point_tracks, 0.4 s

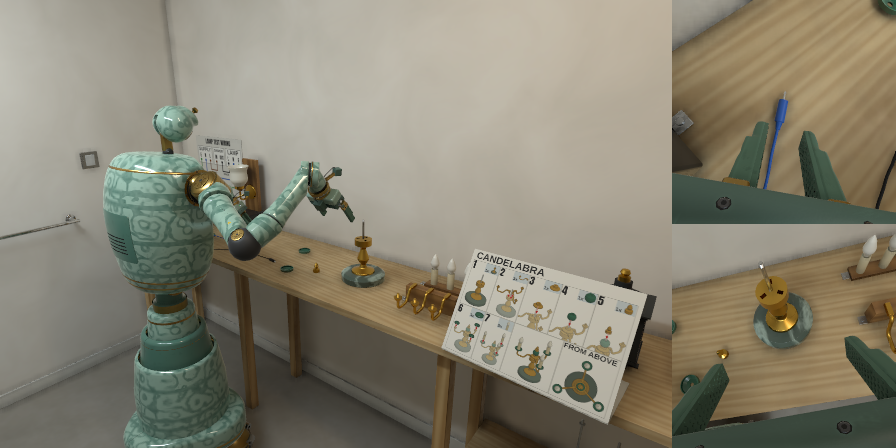R 4 -31 1461, 40 57 71, 78 19 -60, 110. L -416 6 2113, 60 78 20, -9 31 -95, 31. Base. Camera 726, -1 -95 -31
0: (320.9, 191.5, 1.376)
1: (321.4, 210.6, 1.500)
2: (351.6, 217.3, 1.422)
10: (233.7, 204.8, 2.089)
11: (248.1, 225.8, 2.089)
12: (250.9, 222.6, 2.137)
base: (0.000, 0.000, 0.000)

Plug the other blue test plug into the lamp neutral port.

0: (321.0, 191.6, 1.376)
1: (321.5, 210.6, 1.500)
2: (351.7, 217.3, 1.423)
10: (240.4, 213.4, 2.103)
11: (254.5, 234.3, 2.102)
12: (257.4, 230.9, 2.150)
